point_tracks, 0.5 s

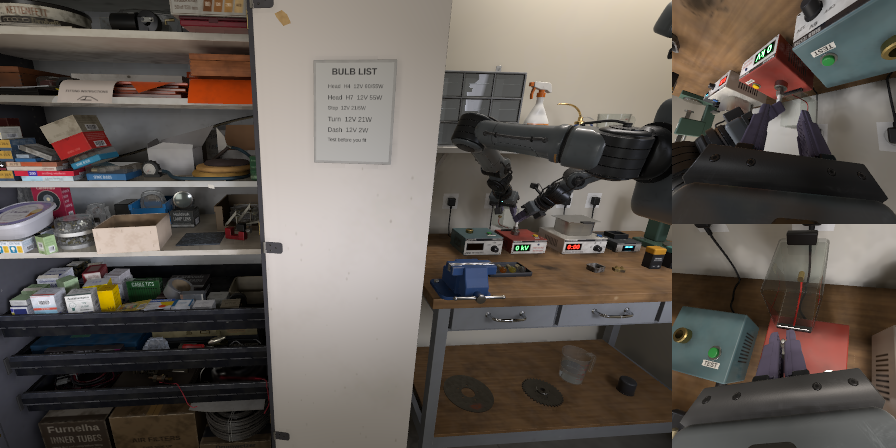R 809 -24 1482, -30 46 83, 91 -11 39, 10. L 711 -53 1383, 50 53 69, -70 -22 68, 40. Base. Camera 434, 1 -95 -30
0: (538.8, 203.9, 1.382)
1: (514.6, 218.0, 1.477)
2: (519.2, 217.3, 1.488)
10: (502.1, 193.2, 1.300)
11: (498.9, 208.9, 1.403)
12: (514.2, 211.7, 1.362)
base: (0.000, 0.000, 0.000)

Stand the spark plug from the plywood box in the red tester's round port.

0: (538.7, 205.0, 1.383)
1: (515.4, 219.2, 1.479)
2: (518.5, 218.8, 1.487)
